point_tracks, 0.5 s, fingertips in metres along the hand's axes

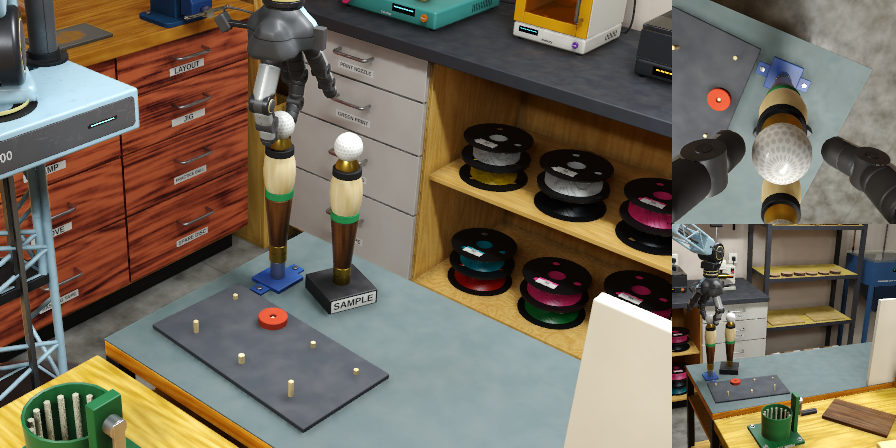R -82 -153 1489, -5 87 49, 36 -44 82, 54, tips 0 -40 176, 30 121 160, 0 37 178, -30 122 160. Base. Camera 1760, 4 -87 -49
0: (281.4, 41.4, 1.430)
1: (269.0, 128.3, 1.459)
2: (289.5, 110.4, 1.519)
3 thumb: (0.000, -0.040, 0.176)
4 index: (0.030, 0.121, 0.160)
5 middle: (0.000, 0.037, 0.178)
6 ring: (-0.030, 0.122, 0.160)
base: (0.000, 0.000, 0.000)

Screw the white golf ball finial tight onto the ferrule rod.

0: (281.4, 41.7, 1.429)
1: (288.0, 129.5, 1.459)
2: (270.9, 109.8, 1.518)
4 index: (0.030, 0.125, 0.157)
6 ring: (-0.030, 0.124, 0.157)
